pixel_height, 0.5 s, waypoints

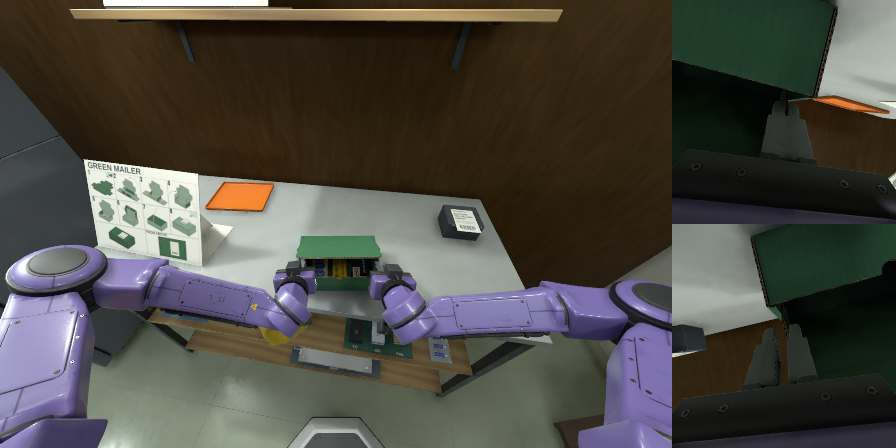R 122 505 353, -4 51 86, -100 -9 0, 14. L -98 520 379, -2 46 89, -100 7 -6, 2. Base. Head 0 44. Camera 620, 0 69 72, 100 0 0

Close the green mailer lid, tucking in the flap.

R397264124468474512500 L300263099498500500498 B500500500 E505500
